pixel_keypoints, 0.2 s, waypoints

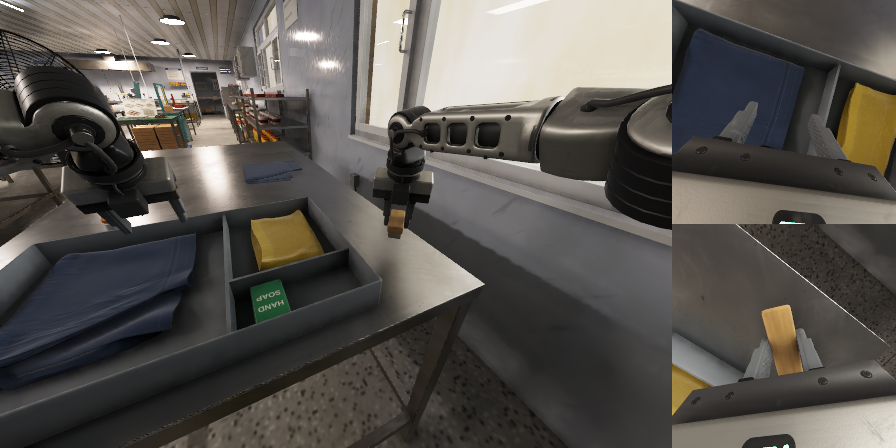R 141 -8 521, 6 75 66, 95 15 -26, 33. L -322 -7 398, -26 51 82, 87 -24 43, 72. Base. Head 10 30. Camera 327, 0 -87 -50

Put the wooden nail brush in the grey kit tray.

R564419463547489466567492473 L273419537340480528278498529
